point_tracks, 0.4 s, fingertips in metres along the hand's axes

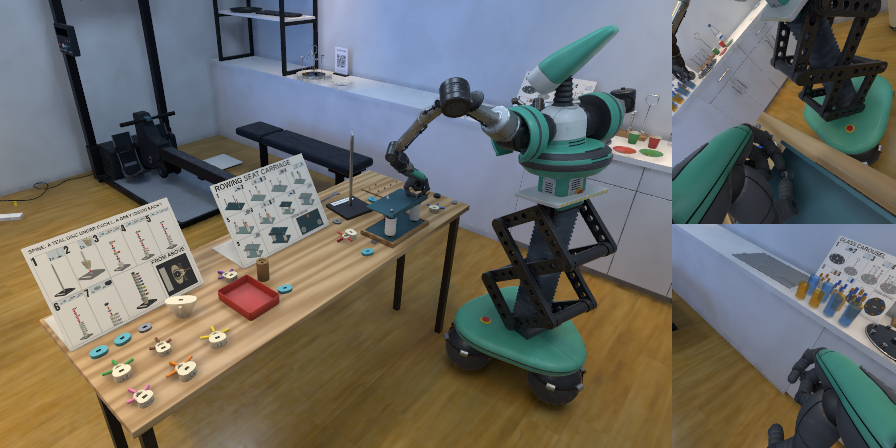R 877 -442 2359, -33 75 57, 36 -46 81, 34, tips 16 13 110, 15 80 110, 6 44 74, -10 40 66, -21 39 60. L 309 -103 1848, -1 87 50, -94 16 -31, 3, tips 18 -34 106, 19 -61 107, 6 -43 72, -9 -40 64, -21 -39 57. Base. Camera 940, 1 -87 -49
0: (525.5, 112.4, 2.290)
1: (511.7, 135.5, 2.337)
2: (512.4, 132.2, 2.381)
3 thumb: (0.016, 0.013, 0.110)
4 index: (0.015, 0.080, 0.110)
5 middle: (0.006, 0.044, 0.074)
6 ring: (-0.010, 0.040, 0.066)
7 little: (-0.021, 0.039, 0.060)
10: (417.8, 167.8, 1.789)
11: (412.1, 196.8, 1.845)
12: (417.3, 196.0, 1.852)
13 thumb: (0.018, -0.034, 0.106)
14 index: (0.019, -0.061, 0.107)
15 middle: (0.006, -0.043, 0.072)
16 ring: (-0.009, -0.040, 0.064)
17 little: (-0.021, -0.039, 0.057)
base: (0.000, 0.000, 0.000)

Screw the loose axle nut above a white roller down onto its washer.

0: (525.6, 112.4, 2.290)
1: (511.8, 135.5, 2.337)
2: (512.4, 132.1, 2.380)
5 middle: (0.006, 0.044, 0.075)
6 ring: (-0.010, 0.040, 0.065)
7 little: (-0.021, 0.039, 0.059)
10: (417.2, 167.8, 1.787)
11: (413.5, 197.9, 1.836)
12: (414.9, 195.2, 1.857)
13 thumb: (0.018, -0.032, 0.106)
14 index: (0.019, -0.063, 0.107)
